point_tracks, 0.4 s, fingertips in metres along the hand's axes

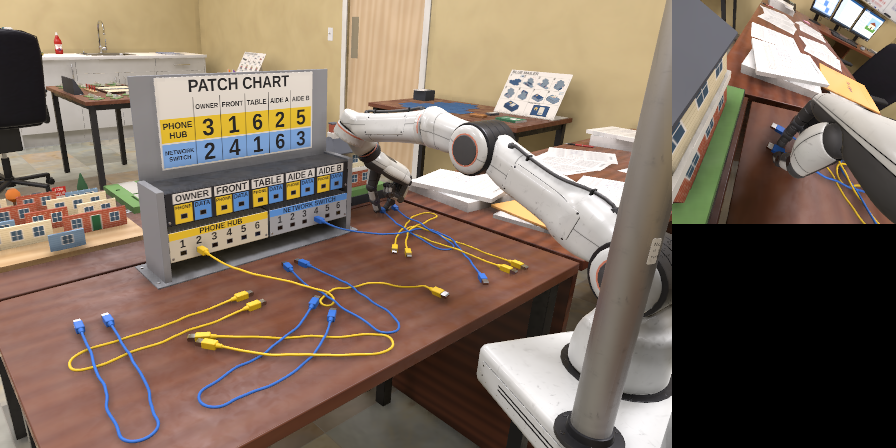R 139 -53 1521, -10 85 52, 94 -10 33, 0, tips 21 50 176, 24 80 177, 9 62 94, -14 58 83, -31 59 75. Base. Camera 508, 2 -93 -36
0: (388.2, 168.2, 1.459)
1: (379.0, 205.3, 1.518)
2: (385.2, 204.7, 1.525)
3 thumb: (0.021, 0.050, 0.176)
4 index: (0.024, 0.080, 0.177)
5 middle: (0.009, 0.062, 0.094)
6 ring: (-0.014, 0.058, 0.083)
7 little: (-0.031, 0.059, 0.075)
base: (0.000, 0.000, 0.000)

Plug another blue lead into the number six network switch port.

0: (389.0, 162.1, 1.453)
1: (380.2, 199.7, 1.512)
2: (386.4, 199.1, 1.519)
3 thumb: (0.025, 0.081, 0.165)
4 index: (0.029, 0.051, 0.165)
5 middle: (0.009, 0.063, 0.090)
6 ring: (-0.015, 0.061, 0.079)
7 little: (-0.031, 0.060, 0.072)
